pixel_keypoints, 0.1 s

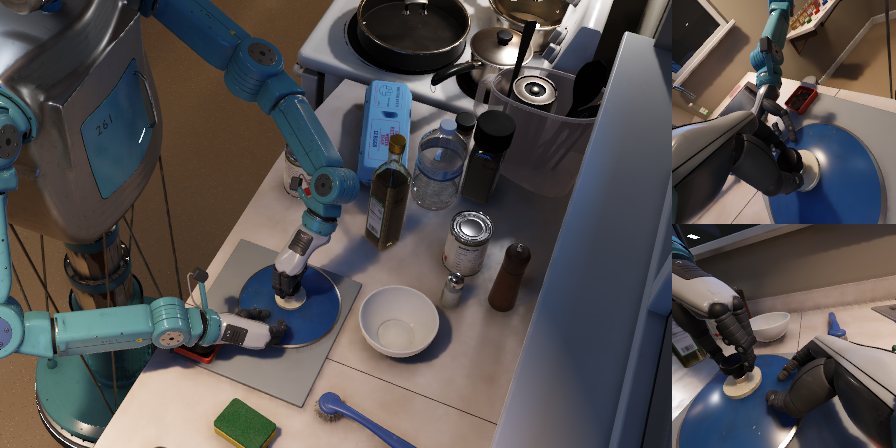R -119 181 1669, 38 -10 92, 85 44 -30, 9, tips 18 30 123, 16 64 124, 6 44 73. L -85 113 1676, -6 63 77, 56 -62 56, 21, tips 15 -22 125, 15 -72 126, 6 -44 69. Camera 1448, 6 -63 -77

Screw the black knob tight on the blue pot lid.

R406664503428637504443650503t497497501i499504501m500500500 L456530500459581498451595503t495490498i505510498m500500500
